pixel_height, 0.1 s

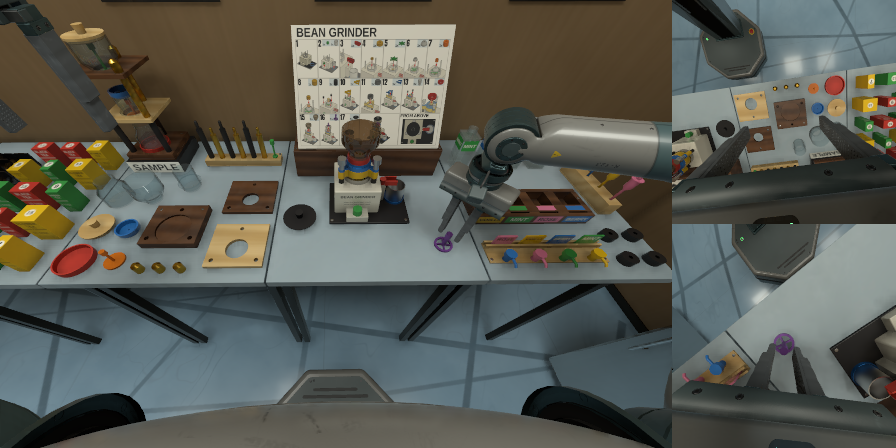R 283 484 354, 0 100 -1, -71 1 70, 32. L -412 193 343, 0 100 0, -100 0 -1, 128. Base. Camera 544, 0 79 61, 100 0 0

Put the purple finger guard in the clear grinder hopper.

R449233050500500500500 L057120352500500500500 B500500500
